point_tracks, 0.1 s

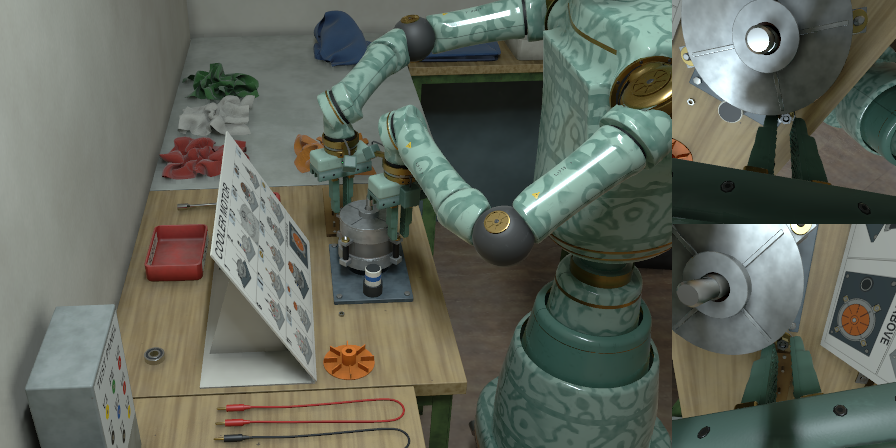R 10 -39 1620, 1 85 52, -91 23 -34, 14. L 117 13 1532, 0 84 54, 91 -22 35, 14. Base. Camera 946, -1 -85 -53
0: (339.7, 148.7, 1.557)
1: (348.1, 201.4, 1.626)
2: (332.4, 205.1, 1.614)
10: (400.2, 174.2, 1.467)
11: (405.4, 228.1, 1.538)
12: (389.3, 232.3, 1.526)
base: (0.000, 0.000, 0.000)

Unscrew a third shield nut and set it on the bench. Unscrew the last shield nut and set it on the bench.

0: (339.9, 148.3, 1.558)
1: (348.7, 201.3, 1.625)
2: (332.3, 204.3, 1.616)
10: (399.6, 174.4, 1.467)
11: (405.5, 228.9, 1.537)
12: (388.5, 232.1, 1.527)
